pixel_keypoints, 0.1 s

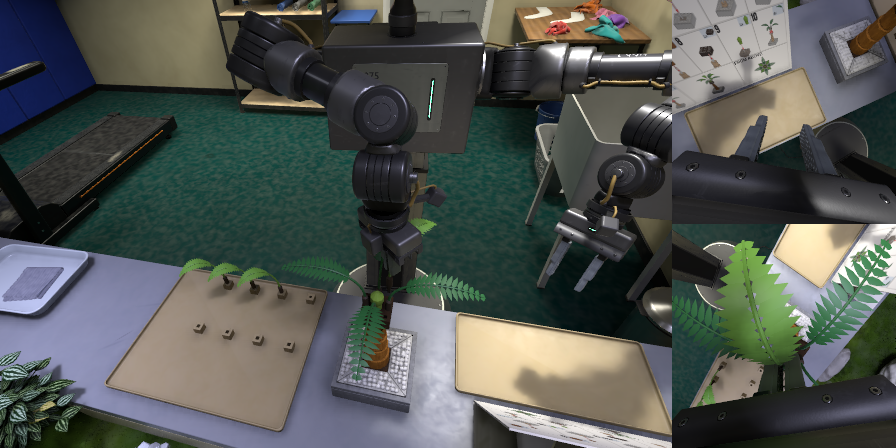R 102 75 660, 17 68 71, 52 55 -65, 4. L 442 101 704, -26 87 41, -65 -48 59, 43. Base. Camera 845, -7 -74 -66

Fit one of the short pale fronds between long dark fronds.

R548509521551569515557578521 L762496500 B500500500
